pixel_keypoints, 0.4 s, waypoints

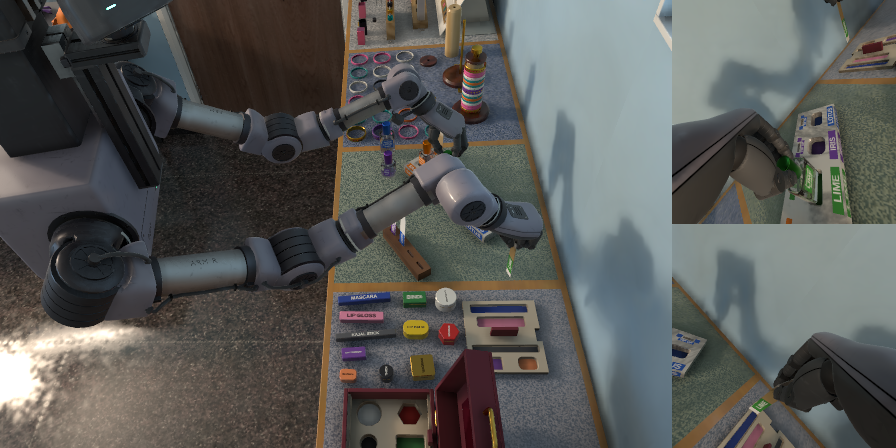R 347 34 1052, 20 61 77, 96 -29 -1, 0, tips 15 42 124, 21 53 125, 5 53 124, -12 43 55, -28 40 51. L 282 -175 1355, 19 65 73, -88 -21 42, 14, tips 14 -31 124, 22 -59 126, 5 -59 125, -11 -53 122, -30 -54 110. Base. Camera 1083, -11 -63 -77

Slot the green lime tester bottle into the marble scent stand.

R679466500669527500681521500t502514495i499492497m500494497r500500500l500500500 L608339502606396499613397503t503477492i499516494m500507497r500500500l500500500 B500500500
